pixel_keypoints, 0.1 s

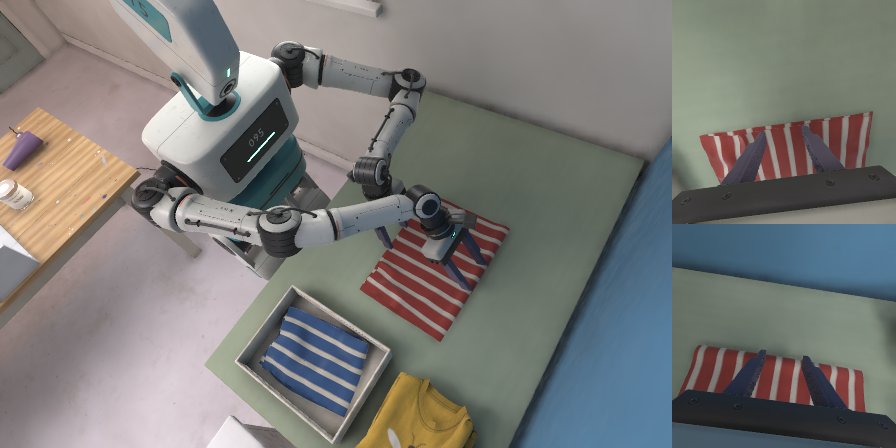R 333 119 971, 59 64 49, -58 76 -30, 66. L 162 26 1079, 33 55 76, 58 -76 29, 65. Base. Camera 1004, -20 -49 -85

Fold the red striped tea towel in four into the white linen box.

R613526501643551500626592500 L548474500566495500550531500 B500500500
